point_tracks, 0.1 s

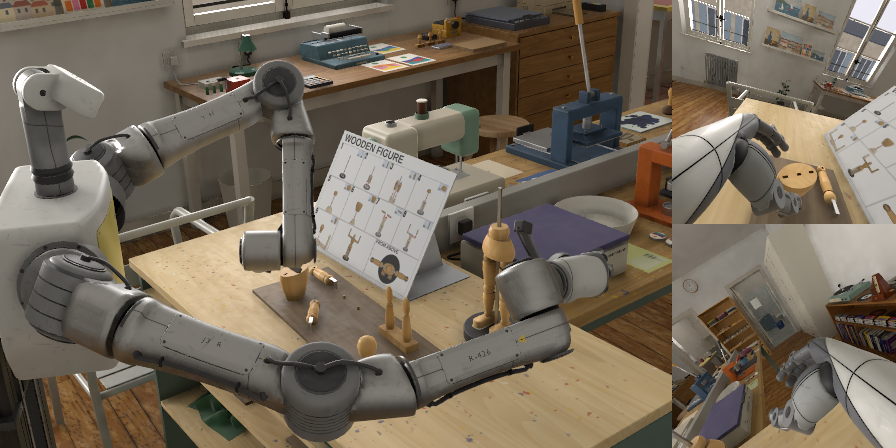R 383 66 1436, 2 -1 100, 100 -5 -2, 39, tips 14 23 134, 26 78 136, 7 78 135, -11 43 71. L -114 81 1873, 52 34 78, 77 22 -60, 62, tips 12 -12 134, 25 -91 135, 7 -90 135, -11 -43 72. Base. Camera 939, -5 -91 -40
0: (587.4, 267.8, 1.316)
1: (550.0, 263.9, 1.437)
2: (585.8, 262.2, 1.435)
3: (0.014, 0.023, 0.134)
4: (0.026, 0.078, 0.136)
5: (0.007, 0.078, 0.135)
6: (-0.011, 0.043, 0.071)
10: (248.7, 242.9, 1.779)
11: (296.3, 265.7, 1.848)
12: (268.2, 256.4, 1.898)
13: (0.012, -0.012, 0.134)
14: (0.025, -0.091, 0.135)
15: (0.007, -0.090, 0.135)
16: (-0.011, -0.043, 0.072)
base: (0.000, 0.000, 0.000)

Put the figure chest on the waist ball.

0: (587.4, 267.5, 1.317)
1: (550.0, 263.6, 1.437)
2: (585.7, 261.9, 1.436)
4: (0.026, 0.079, 0.135)
6: (-0.011, 0.044, 0.071)
10: (246.8, 244.3, 1.781)
11: (293.2, 266.6, 1.854)
12: (264.2, 257.8, 1.901)
15: (0.007, -0.089, 0.135)
16: (-0.011, -0.043, 0.071)
